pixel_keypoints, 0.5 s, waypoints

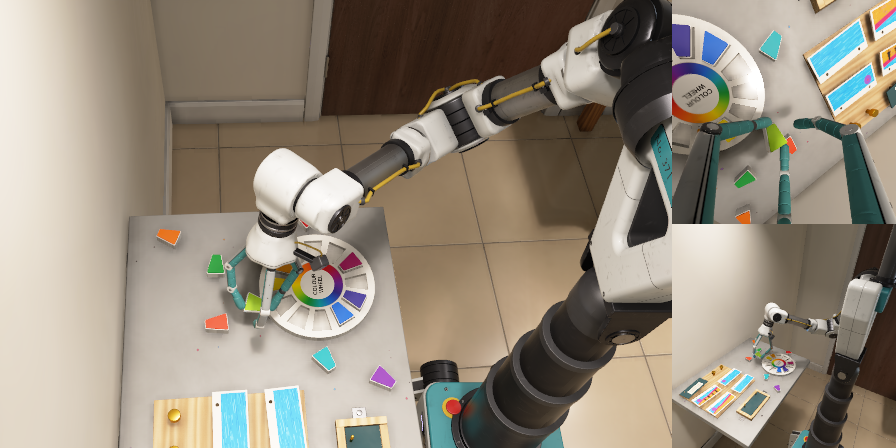R -133 147 1290, -21 72 66, -80 26 -54, 41, tips 0 -28 200, 20 12 198, -24 15 200. Base. Camera 1251, 9 -53 -84

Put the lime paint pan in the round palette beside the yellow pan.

R426532535455595524444624526t500505499i500500500m505493499 B500500500
